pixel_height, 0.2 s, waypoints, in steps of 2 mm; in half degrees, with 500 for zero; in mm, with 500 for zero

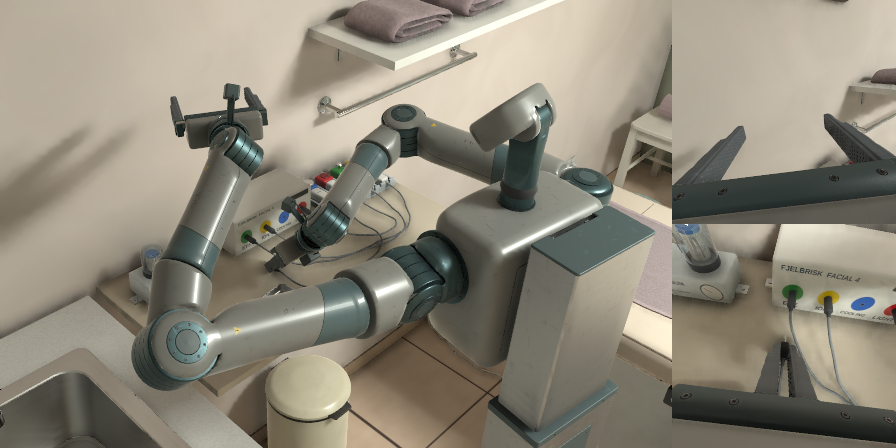R -108 1091 1402, -47 76 45, 69 0 72, 12. L -215 642 1327, -28 9 95, 96 -3 29, 128. Camera 2020, 2 57 82, 100 -3 0

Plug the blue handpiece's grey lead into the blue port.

R273261468500500500488 L211099689500500500500
